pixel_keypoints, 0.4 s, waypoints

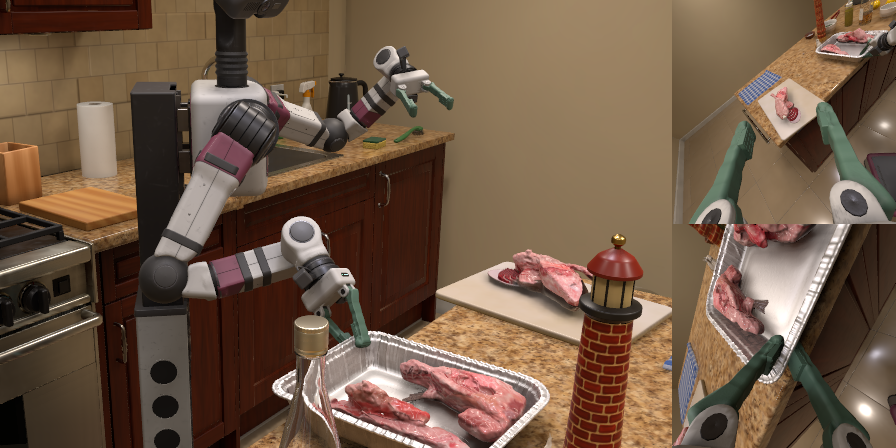R 35 193 1261, 46 79 -41, -63 61 47, 3. L 214 -268 1768, 39 60 -70, -92 23 -32, 77. Camera 590, 2 -96 -29

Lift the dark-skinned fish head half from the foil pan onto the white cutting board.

R483589494521676494513685492 L569285500574328501611317501
